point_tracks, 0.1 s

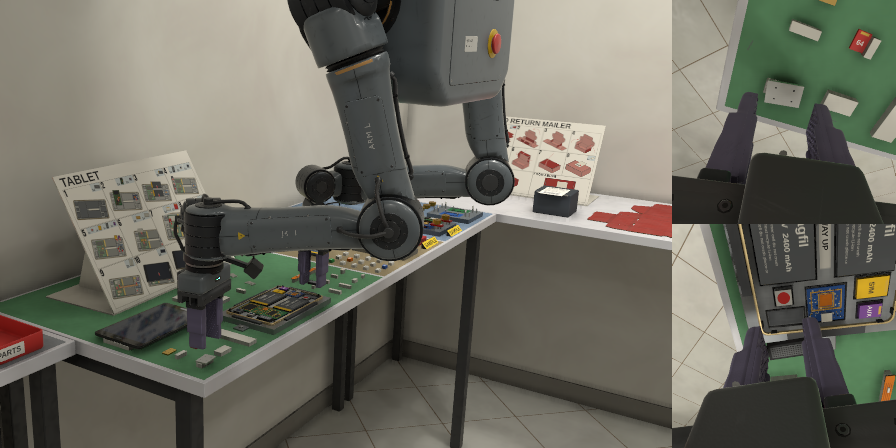R -49 118 1617, -3 97 25, -89 -14 42, 29. L -225 193 1310, -3 97 26, 37 -23 90, 40. Base. Camera 583, 3 -97 -26
0: (313.4, 223.9, 1.587)
1: (322.1, 280.3, 1.607)
2: (301.7, 276.3, 1.628)
10: (203.7, 268.6, 1.279)
11: (213.6, 328.6, 1.337)
12: (195.1, 341.1, 1.282)
base: (0.000, 0.000, 0.000)

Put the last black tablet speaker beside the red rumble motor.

0: (309.8, 226.4, 1.578)
1: (317.7, 283.2, 1.597)
2: (299.0, 278.9, 1.620)
10: (203.8, 268.7, 1.279)
11: (213.6, 328.6, 1.337)
12: (195.2, 341.1, 1.282)
